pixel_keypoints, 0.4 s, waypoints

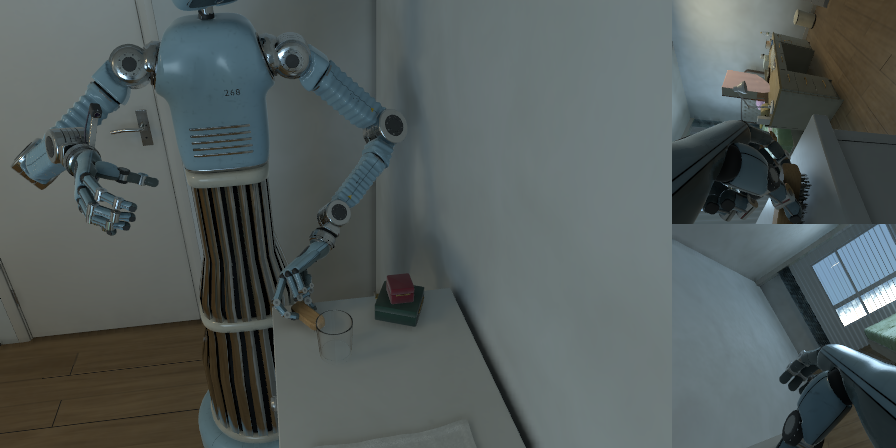R -338 -49 1015, 95 27 13, 0 42 -91, 108, tips 16 23 126, 25 155 127, 7 155 127, -11 156 122, -28 156 103. L -78 201 1389, 37 92 -8, 85 -30 44, 31, tips 16 -66 127, 26 -115 128, 7 -114 128, -9 -62 62, -21 -61 54. Camera 931, -4 -85 -53

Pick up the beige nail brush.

R234427500 L452543501482603508472614509t501485497i498514497m500513497r499498496l500500497
